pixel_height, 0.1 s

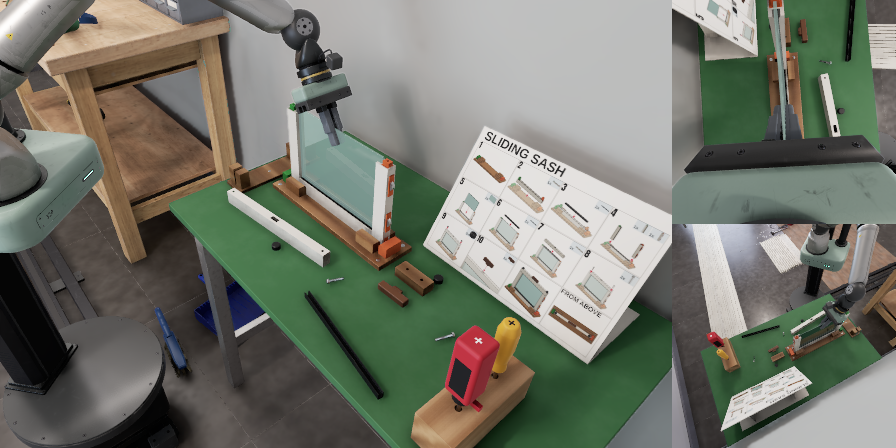R 1 535 930, 32 86 -39, -77 0 -64, 4. Base. Camera 742, 0 63 77, 100 0 0

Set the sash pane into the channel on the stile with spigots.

R336142197500500500496 B500500500
